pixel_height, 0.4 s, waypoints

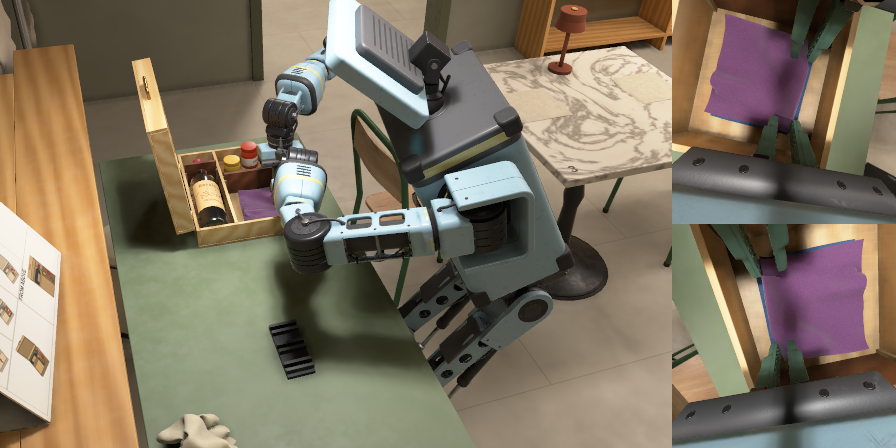R -108 1152 1602, 0 99 -15, -95 -4 -30, 12. L -81 1151 1500, -16 93 34, 95 5 30, 18. Base. Camera 1192, 2 62 78, 100 -3 0

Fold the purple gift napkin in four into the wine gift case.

R281181053501500497508 L289205054501500497502 B500500500
